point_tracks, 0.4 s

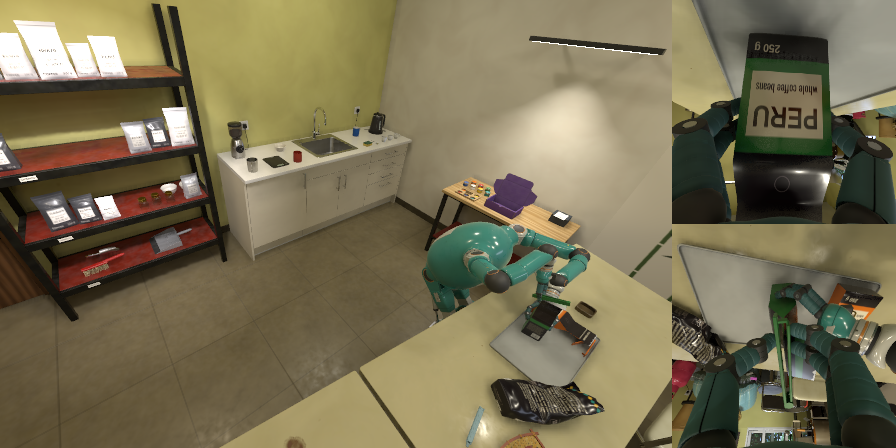R 964 333 1341, 15 90 41, 67 -40 63, 12, tips 0 -16 145, 12 13 147, -12 13 147. L 1003 485 1404, -53 83 -15, 77 40 -49, 76, tips 0 47 146, 12 -46 146, -12 -46 146. Base. Camera 1227, 8 -80 -59
0: (542.8, 272.5, 1.292)
1: (538.3, 295.4, 1.331)
2: (539.8, 291.7, 1.351)
3: (0.000, -0.016, 0.145)
4: (0.012, 0.013, 0.147)
5: (-0.012, 0.013, 0.147)
10: (547.8, 299.8, 1.422)
11: (548.8, 326.7, 1.380)
12: (526.9, 315.6, 1.427)
13: (0.000, 0.047, 0.146)
14: (0.012, -0.046, 0.146)
15: (-0.012, -0.046, 0.146)
base: (0.000, 0.000, 0.000)

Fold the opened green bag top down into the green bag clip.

0: (542.7, 273.8, 1.293)
1: (538.3, 295.9, 1.337)
2: (539.2, 293.5, 1.349)
3: (0.000, -0.010, 0.143)
4: (0.012, 0.009, 0.145)
5: (-0.012, 0.009, 0.145)
10: (547.6, 300.5, 1.423)
11: (546.7, 326.5, 1.386)
12: (528.3, 317.0, 1.426)
13: (0.000, 0.035, 0.145)
14: (0.012, -0.036, 0.146)
15: (-0.012, -0.036, 0.146)
